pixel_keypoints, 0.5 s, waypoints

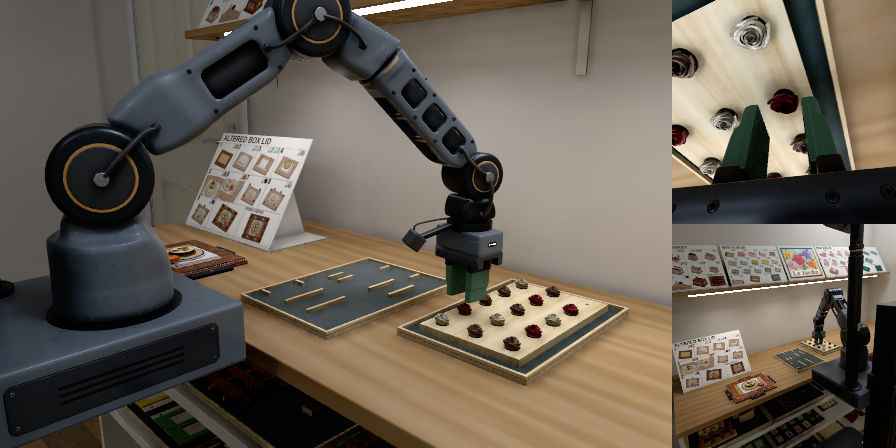R 210 106 889, 1 97 23, -54 -19 82, 30. Base. Camera 1165, -1 -97 -22

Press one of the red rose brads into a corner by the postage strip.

R631512507639626507616612506 B500500500
